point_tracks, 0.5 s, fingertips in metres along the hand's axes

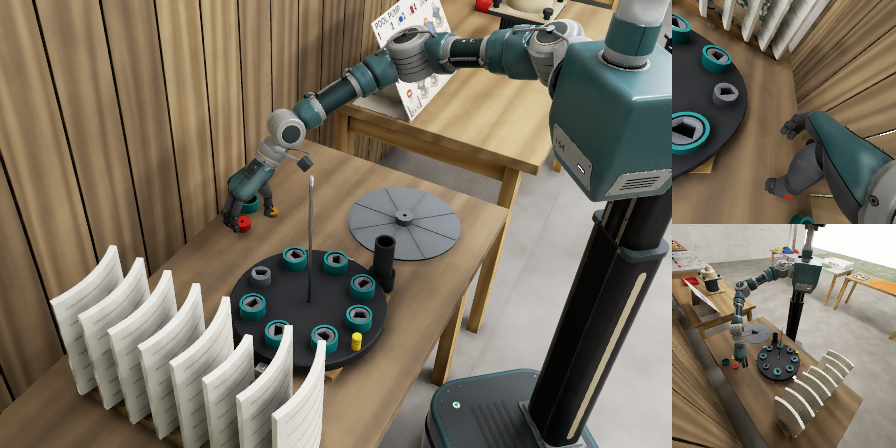R -192 -12 1562, -5 76 65, -80 36 -49, 72, tips 14 3 124, 24 90 125, 7 90 125, -10 40 66, -21 39 59. Base. Camera 1801, 4 -76 -64
0: (248.1, 174.5, 1.485)
1: (266.8, 210.5, 1.585)
2: (231.8, 224.9, 1.540)
3 thumb: (0.014, 0.003, 0.124)
4 index: (0.024, 0.090, 0.125)
5 middle: (0.007, 0.090, 0.125)
6 ring: (-0.010, 0.040, 0.066)
7 little: (-0.021, 0.039, 0.059)
base: (0.000, 0.000, 0.000)

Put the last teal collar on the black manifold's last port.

0: (245.9, 157.0, 1.570)
1: (266.5, 196.2, 1.658)
2: (228.4, 201.4, 1.636)
3 thumb: (0.015, 0.003, 0.124)
5 middle: (0.006, 0.090, 0.125)
